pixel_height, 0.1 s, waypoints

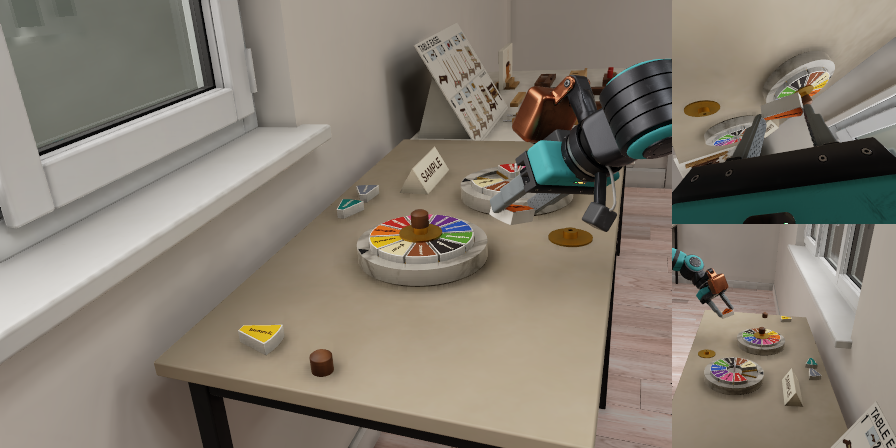R 210 327 798, -45 65 61, -89 -26 -39, 53. Camera 447, -4 38 92, 99 10 0

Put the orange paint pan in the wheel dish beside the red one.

R509169131494543500490
